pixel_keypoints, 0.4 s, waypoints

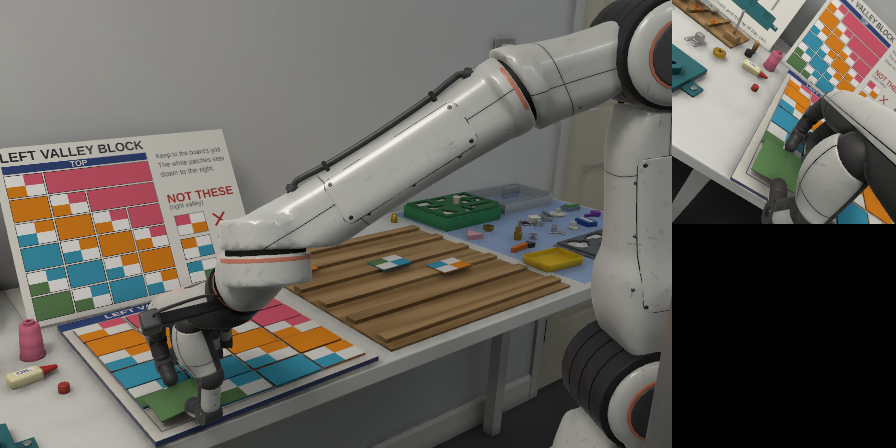R -190 217 821, -9 92 39, -61 -36 70, 26, tips 24 33 156, 24 98 156, 9 63 92, -14 60 81, -31 59 74. Base. Camera 479, 2 -95 -30

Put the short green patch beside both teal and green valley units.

R347645502353778509341758496t500503499i501497499m500500500r500500500l500500500
